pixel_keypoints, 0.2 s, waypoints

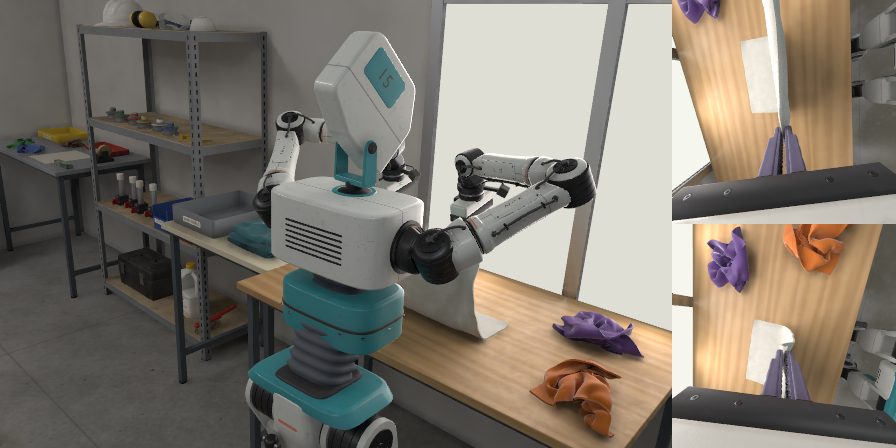R 364 76 1604, 13 88 46, -68 41 -61, 6. L 183 15 1769, 12 88 46, -68 41 -61, 6. Base. Camera 852, 3 -95 -32

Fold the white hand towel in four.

R635481500639537502631545498 L558451500557510498565503501 B500500500
